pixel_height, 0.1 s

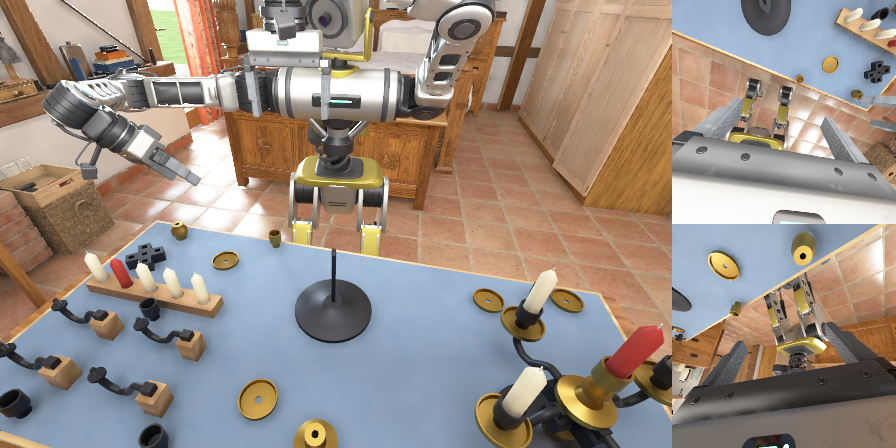R -329 318 606, 53 79 31, -74 24 63, 110. L -78 164 567, 0 100 0, -100 0 8, 110. Base. Camera 488, 1 59 81, 100 -1 0

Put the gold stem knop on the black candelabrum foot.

R184178168508499507500 L290109325 B500500500
